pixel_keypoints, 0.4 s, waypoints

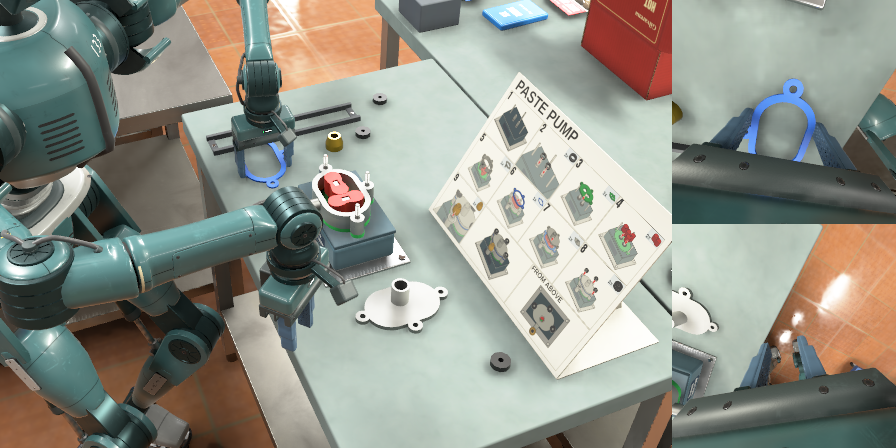R -54 147 1173, 0 74 67, -45 60 -66, 37. L -139 -115 1649, -3 68 73, -93 25 -28, 83. Base. Camera 1044, 0 -74 -68

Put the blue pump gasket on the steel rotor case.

L428328489406408490452392489 B500500500
